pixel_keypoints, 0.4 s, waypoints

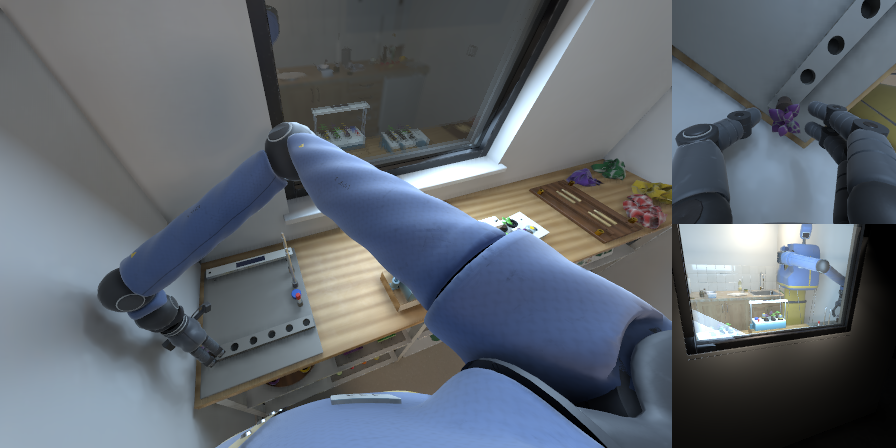R -400 377 719, 1 68 73, 83 40 -38, 60, tips 0 -42 177, 15 41 178, -15 41 178. Base. Camera 885, 0 -68 -74

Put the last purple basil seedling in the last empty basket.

R354666524366674518379695525t500507500i500493500m500494500 B500500500
